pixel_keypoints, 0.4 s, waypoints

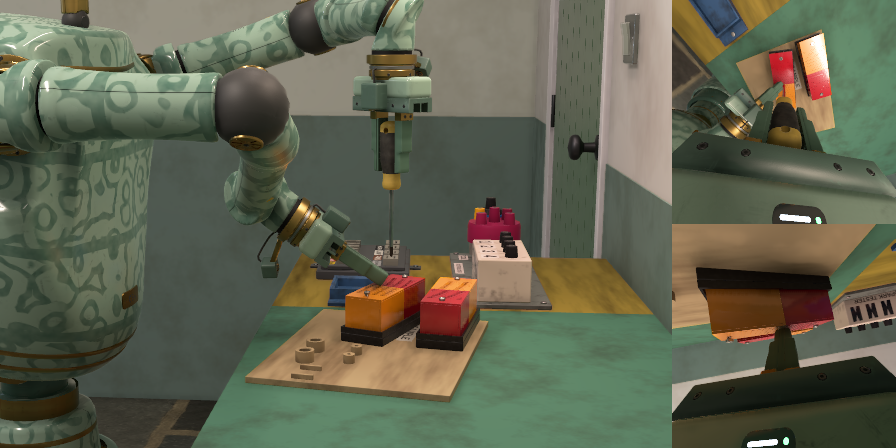R 60 74 1458, 83 55 10, -1 -18 98, 0. L 78 -86 1434, 1 99 17, 67 12 -73, 30. Base. Camera 414, 0 -98 -17

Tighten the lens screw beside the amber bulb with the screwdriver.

R472513500541587500540583500 L548282484562412497533412471 B500500500
